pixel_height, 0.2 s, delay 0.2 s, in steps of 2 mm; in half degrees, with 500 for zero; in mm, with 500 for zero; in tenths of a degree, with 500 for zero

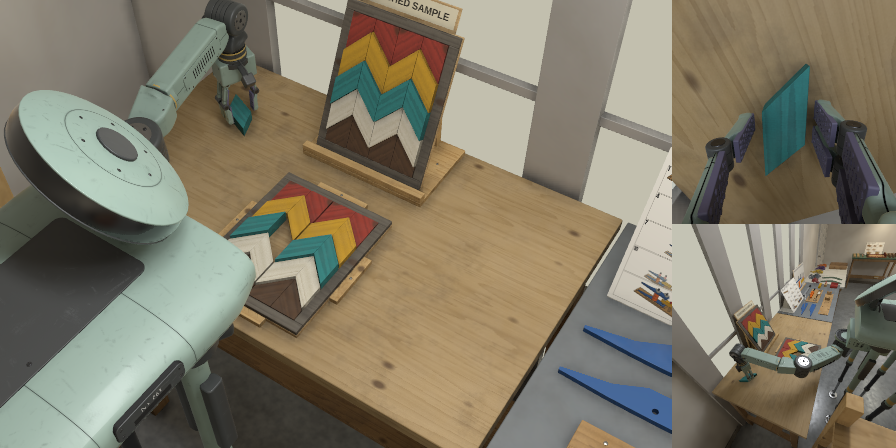R -261 1288 1523, 0 100 1, -86 0 -52, 55. Base. Camera 2177, -3 74 67, 100 3 0

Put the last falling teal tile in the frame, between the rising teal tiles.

R240107444500500500483 B500500500
